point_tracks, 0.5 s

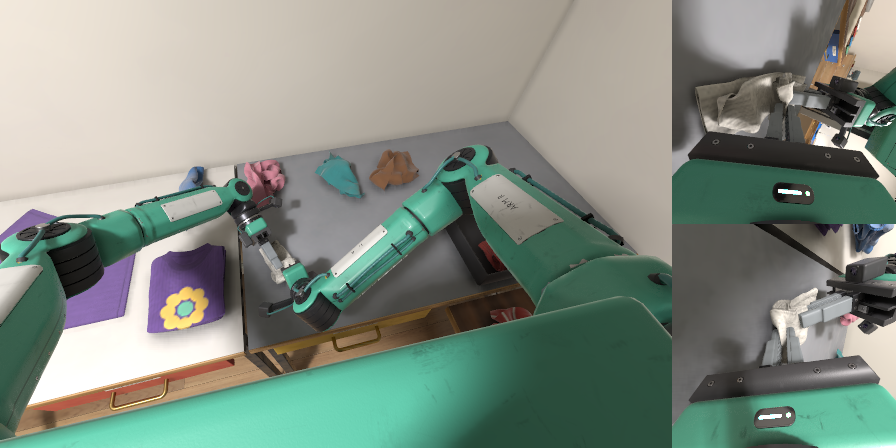R -118 131 750, -39 -14 91, -34 -89 -29, 9. L -153 104 754, 52 85 4, 32 -15 -93, 6. Base. Head -12 54. Camera 1506, 0 -59 -81
0: (302.9, 290.0, 0.641)
1: (291.6, 278.3, 0.754)
2: (287.3, 268.9, 0.745)
10: (251.7, 223.8, 0.749)
11: (276.8, 262.9, 0.742)
12: (275.5, 263.1, 0.766)
base: (0.000, 0.000, 0.000)
head: (-0.211, 0.942)

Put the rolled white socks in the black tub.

0: (302.9, 289.9, 0.642)
1: (291.5, 277.9, 0.755)
2: (287.6, 269.4, 0.748)
10: (250.7, 221.3, 0.744)
11: (276.2, 260.9, 0.733)
12: (273.9, 261.0, 0.771)
